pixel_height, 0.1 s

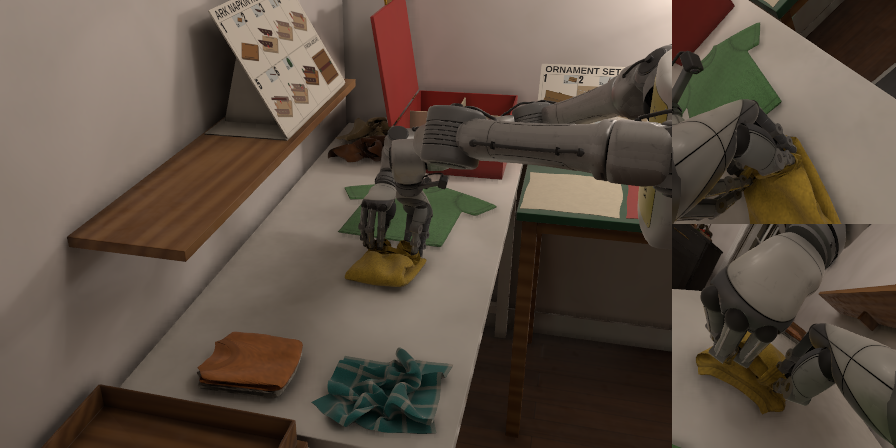R 64 848 1586, -18 88 -43, -35 -47 -81, 0, tips 16 36 134, 26 52 135, 6 52 136, -11 52 132. L 152 848 1550, -17 91 -39, -36 -42 -83, 0, tips 17 -42 134, 26 -53 135, 7 -52 136, -11 -51 132. Base. Camera 888, -2 45 89, 100 4 0

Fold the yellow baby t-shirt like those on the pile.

R376242040t505541479i492477488m500487492r500500500 L415249039t505459477i491524487m498513493r500499500 B500500500
